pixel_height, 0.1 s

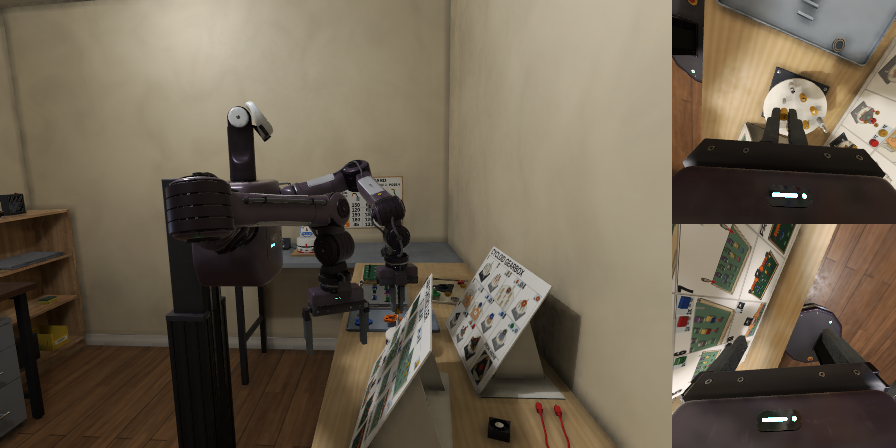R -10 381 810, 0 100 0, -95 0 -30, 110. L 163 418 1108, 0 100 0, 99 0 15, 11. Base. Camera 545, 0 15 99, 100 3 0

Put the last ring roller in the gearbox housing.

R336341164 L396310113500500500489 B500500500
